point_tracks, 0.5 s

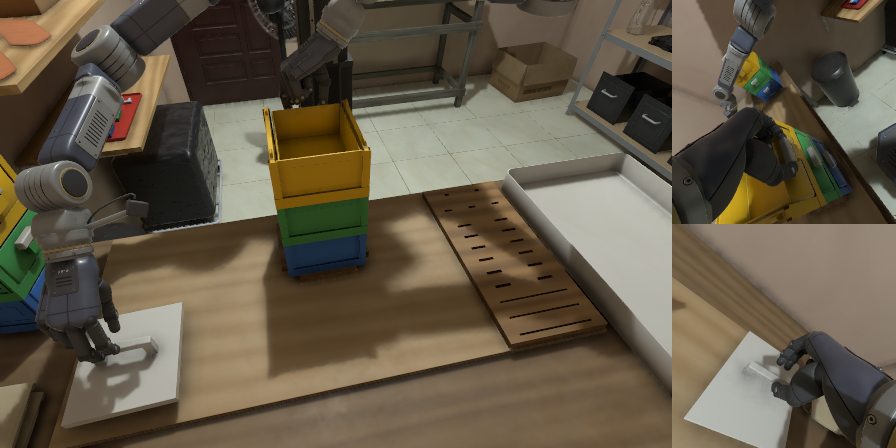R -347 174 568, 4 77 64, 23 62 -75, 26, tips 15 26 124, 23 67 125, 6 67 125, -10 41 66, -22 39 60. L -58 -218 708, 5 78 62, 98 -15 11, 24, tips 15 -20 124, 15 -73 125, 6 -45 63, -10 -43 56, -22 -42 51. Base. Camera 627, -2 -71 -70
0: (71.1, 284.7, 0.491)
1: (112.9, 323.9, 0.585)
2: (106.0, 349.3, 0.550)
3: (0.015, 0.026, 0.124)
4: (0.023, 0.067, 0.125)
5: (0.006, 0.067, 0.125)
6: (-0.010, 0.041, 0.066)
7: (-0.022, 0.039, 0.060)
10: (297.9, 41.8, 0.633)
11: (316.0, 108.4, 0.711)
12: (293.2, 111.0, 0.706)
13: (0.015, -0.020, 0.124)
14: (0.015, -0.073, 0.125)
15: (0.006, -0.045, 0.063)
16: (-0.010, -0.043, 0.056)
17: (-0.022, -0.042, 0.051)
base: (0.000, 0.000, 0.000)

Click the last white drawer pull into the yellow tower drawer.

0: (71.2, 284.6, 0.491)
1: (113.0, 323.6, 0.585)
2: (106.0, 349.4, 0.550)
3: (0.015, 0.025, 0.124)
4: (0.023, 0.068, 0.125)
5: (0.005, 0.068, 0.125)
7: (-0.021, 0.039, 0.060)
10: (298.5, 46.8, 0.638)
11: (312.8, 112.8, 0.714)
12: (297.9, 114.5, 0.711)
13: (0.017, -0.041, 0.119)
14: (0.018, -0.052, 0.120)
16: (-0.011, -0.043, 0.056)
17: (-0.021, -0.042, 0.051)
